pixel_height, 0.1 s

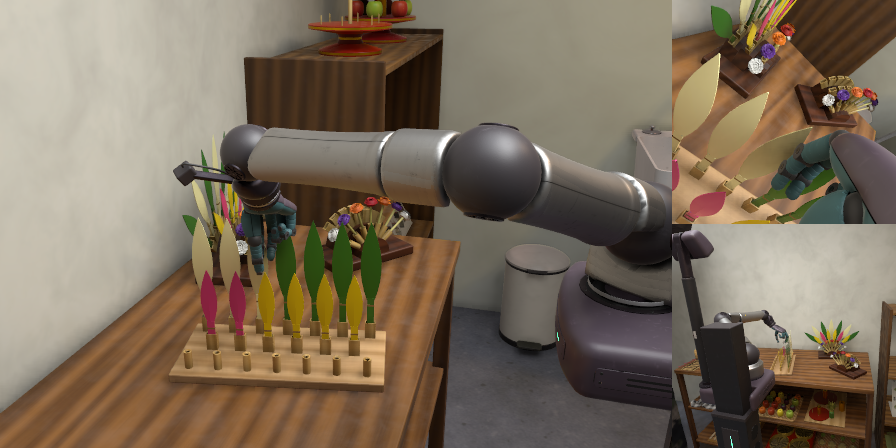R -123 430 978, 1 100 0, 9 0 100, 39, tips 15 20 125, 24 74 126, 6 74 125, -10 40 66, -21 39 60. Base. Camera 619, 0 35 94, 100 1 0

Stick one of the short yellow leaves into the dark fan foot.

R262263179501500501492t500506500i500494500m500495500l500500500
